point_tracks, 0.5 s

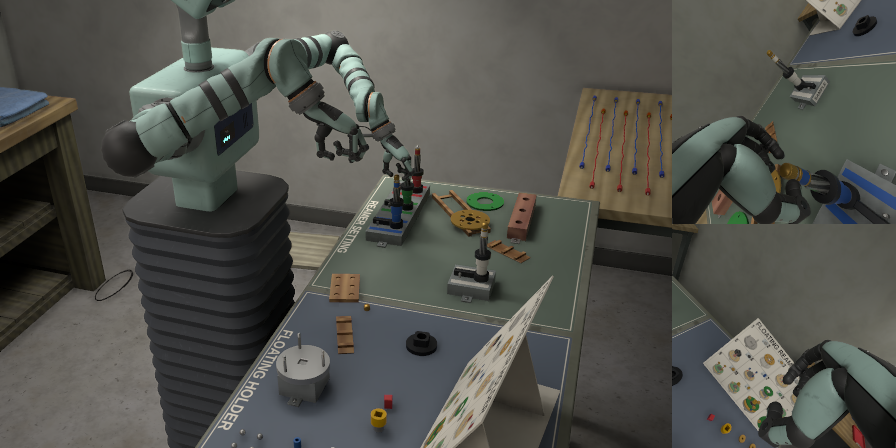R 9 -107 1338, 4 87 49, 94 14 -32, 14, tips 14 21 91, 14 58 92, 5 36 62. L 162 -117 2014, 3 87 49, -79 -28 55, 16, tips 14 -19 90, 14 -60 91, 5 -36 62. Base. Camera 1952, -3 -87 -49
0: (338.1, 95.8, 1.280)
1: (331.3, 160.3, 1.344)
2: (349.6, 162.5, 1.333)
3: (0.014, 0.021, 0.091)
4: (0.014, 0.058, 0.092)
5: (0.005, 0.036, 0.062)
10: (397.2, 135.9, 1.955)
11: (391.1, 176.7, 2.023)
12: (402.6, 180.1, 2.004)
13: (0.014, -0.019, 0.090)
14: (0.014, -0.060, 0.091)
15: (0.005, -0.036, 0.062)
base: (0.000, 0.000, 0.000)

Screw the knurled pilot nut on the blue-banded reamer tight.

0: (338.0, 95.8, 1.280)
1: (331.1, 160.3, 1.344)
2: (349.6, 162.5, 1.333)
3: (0.014, 0.020, 0.091)
10: (397.1, 136.2, 1.955)
11: (391.9, 177.1, 2.022)
12: (401.7, 180.0, 2.006)
13: (0.014, -0.025, 0.089)
14: (0.014, -0.055, 0.090)
15: (0.005, -0.036, 0.061)
